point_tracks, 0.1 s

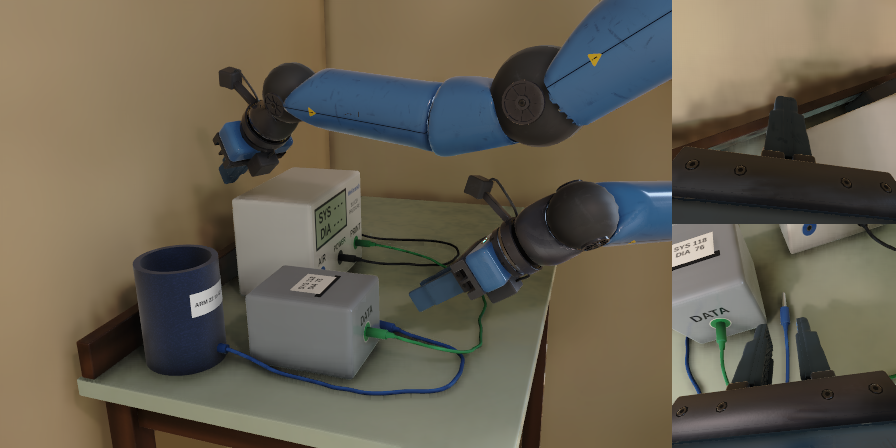R 119 90 863, -69 45 57, 49 -28 82, 27. L -163 -79 1012, -48 39 79, 78 -22 59, 0. Base. Camera 421, -4 -95 -31
0: (503.8, 253.2, 0.795)
1: (419.6, 298.8, 0.844)
2: (433.5, 285.5, 0.883)
10: (259.2, 132.3, 0.918)
11: (233.9, 169.9, 1.018)
12: (222.5, 172.2, 1.006)
base: (0.000, 0.000, 0.000)

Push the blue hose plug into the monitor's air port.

0: (499.4, 254.7, 0.800)
1: (415.8, 300.3, 0.847)
2: (429.5, 286.9, 0.887)
10: (259.2, 132.6, 0.918)
11: (233.9, 170.3, 1.018)
12: (222.4, 172.6, 1.006)
